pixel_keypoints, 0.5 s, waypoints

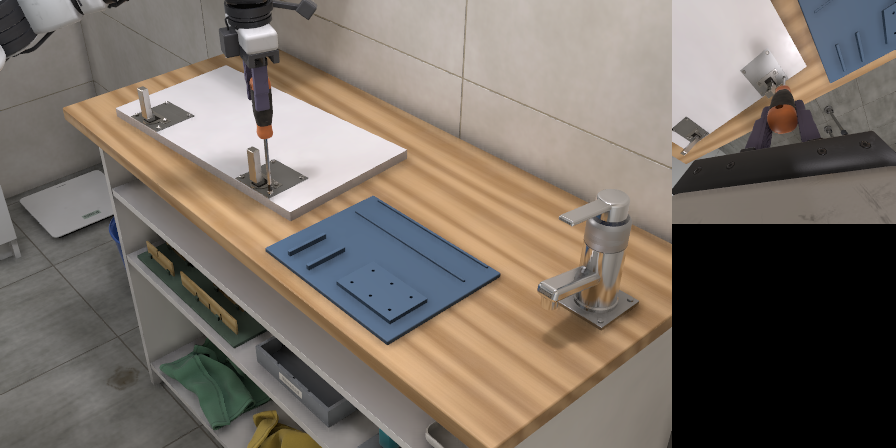R -119 -194 1306, 4 82 57, 37 52 -77, 31. Camera 778, -4 -82 -57

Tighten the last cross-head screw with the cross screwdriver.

R413193499416298495427313502
